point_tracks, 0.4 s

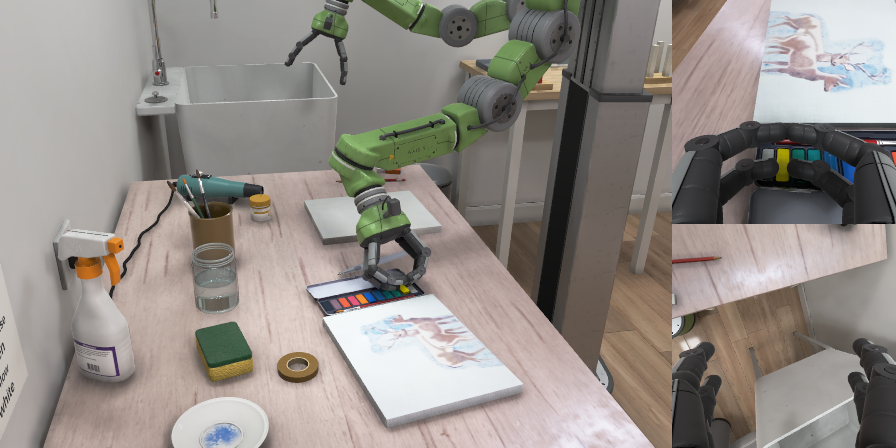R -50 -399 1682, -31 90 32, -95 -31 -4, 126, tips 18 -74 147, 18 74 147, -18 74 147, -18 -74 147. L 121 108 1114, 35 90 -24, -92 28 -29, 0, tips 18 9 130, 18 -5 130, -18 -12 131, -18 11 131. Base. Camera 592, 0 -91 -42
0: (330.0, 23.0, 1.644)
1: (342.4, 78.2, 1.685)
2: (288.9, 59.9, 1.679)
3: (0.018, -0.074, 0.147)
4: (0.018, 0.074, 0.147)
5: (-0.018, 0.074, 0.147)
6: (-0.018, -0.074, 0.147)
10: (380.0, 222.7, 1.143)
11: (400.5, 287.8, 1.111)
12: (410.8, 284.2, 1.117)
13: (0.018, 0.009, 0.130)
14: (0.018, -0.005, 0.130)
15: (-0.018, -0.012, 0.131)
16: (-0.018, 0.011, 0.131)
base: (0.000, 0.000, 0.000)

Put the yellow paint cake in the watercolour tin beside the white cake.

0: (329.9, 23.0, 1.644)
1: (342.4, 78.1, 1.684)
2: (288.8, 59.9, 1.678)
10: (379.9, 223.1, 1.143)
11: (396.0, 289.6, 1.108)
12: (415.2, 283.0, 1.119)
13: (0.018, 0.017, 0.131)
14: (0.018, -0.016, 0.131)
15: (-0.018, -0.017, 0.131)
16: (-0.018, 0.019, 0.130)
